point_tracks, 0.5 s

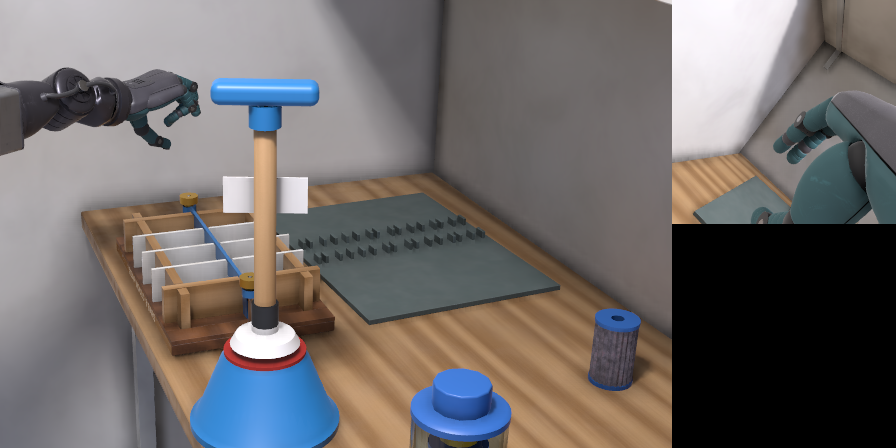R -234 -147 1649, 37 54 76, 53 -79 30, 50, tips 15 15 122, 24 80 123, 7 80 123, -8 31 78, -18 32 70. Base. Camera 683, 2 -93 -37
0: (134.6, 71.4, 1.558)
1: (162.3, 141.6, 1.639)
2: (189.5, 105.4, 1.659)
3: (0.015, 0.015, 0.122)
4: (0.024, 0.080, 0.123)
5: (0.007, 0.080, 0.123)
6: (-0.008, 0.031, 0.078)
7: (-0.018, 0.032, 0.070)
base: (0.000, 0.000, 0.000)

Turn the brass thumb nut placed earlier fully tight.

0: (125.8, 78.6, 1.541)
1: (157.4, 145.3, 1.627)
2: (180.2, 105.7, 1.647)
4: (0.024, 0.079, 0.123)
6: (-0.009, 0.031, 0.077)
7: (-0.017, 0.032, 0.070)
